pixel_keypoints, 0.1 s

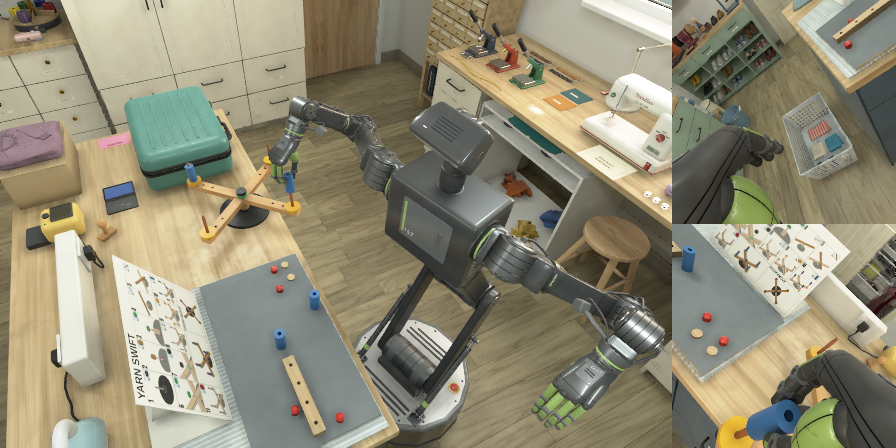R -153 -146 1434, 6 72 69, -72 51 -47, 22, tips 15 27 125, 23 65 125, 7 64 126, -10 43 56, -22 42 51. L 470 367 955, 0 69 72, 86 -37 36, 96, tips 15 12 123, 21 -106 124, 4 -106 125, -13 -107 122, -28 -104 102. Base. Camera 1150, 0 -69 -72

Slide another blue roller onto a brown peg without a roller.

R446384501454428498448434503t501511498i499492498m500496499r500500500l501500501 L740717500 B500500500
